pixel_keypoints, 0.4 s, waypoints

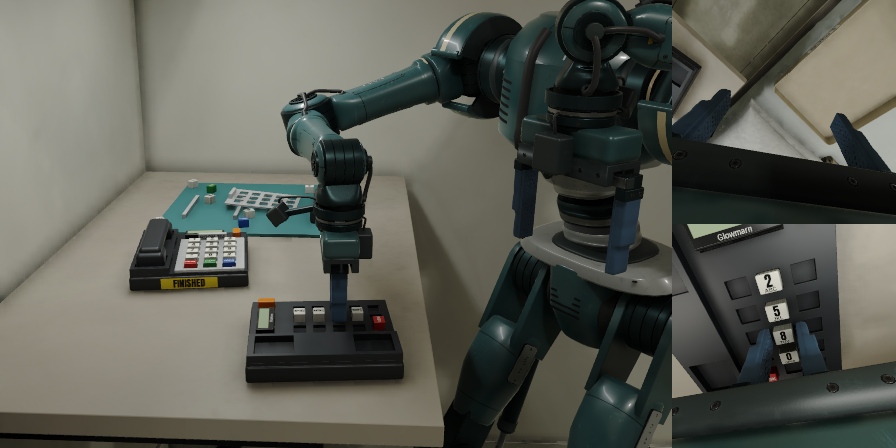R 3 117 1077, -1 95 31, -6 -31 95, 27. L 232 18 771, -1 95 32, 53 27 -80, 110. Base. Camera 497, 1 -95 -32

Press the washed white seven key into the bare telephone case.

R502492497502622499500605495 L741350500 B500500500
